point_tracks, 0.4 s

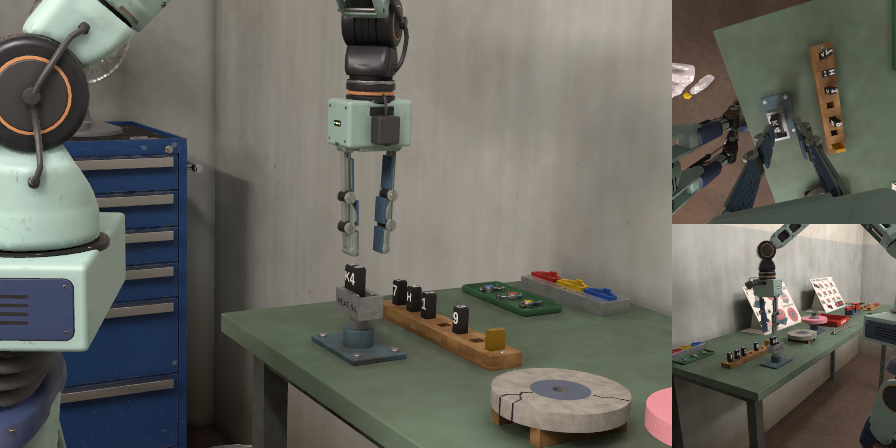R 40 18 1448, -2 98 18, 88 -7 47, 34. Base. Camera 1287, 3 -98 -19
0: (367.9, 145.9, 1.426)
1: (347.3, 237.7, 1.435)
2: (382.8, 234.8, 1.461)
base: (0.000, 0.000, 0.000)

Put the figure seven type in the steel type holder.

0: (390.9, 144.2, 1.506)
1: (371.1, 231.2, 1.515)
2: (404.3, 228.6, 1.540)
